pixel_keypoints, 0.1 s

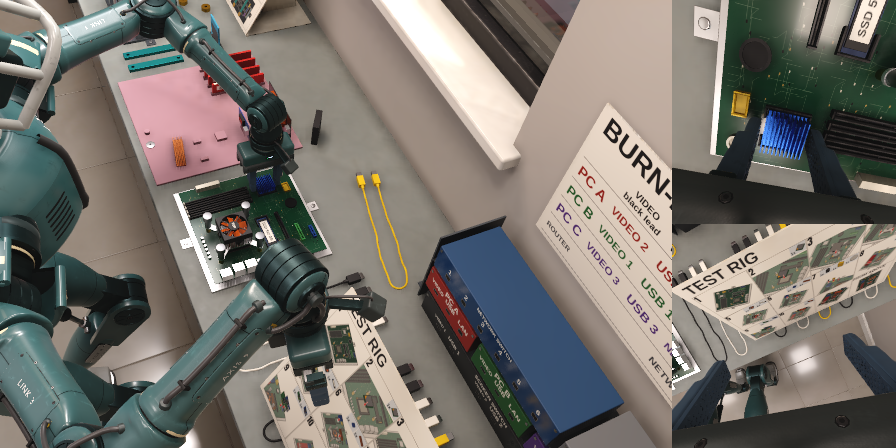R -33 171 878, 7 56 82, 22 80 -56, 110. L -156 -92 1471, -11 59 80, -90 28 -32, 44. Base. Camera 1170, 11 -59 -80

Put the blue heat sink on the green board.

R464631500 L429379500412442499443429500 B500500500
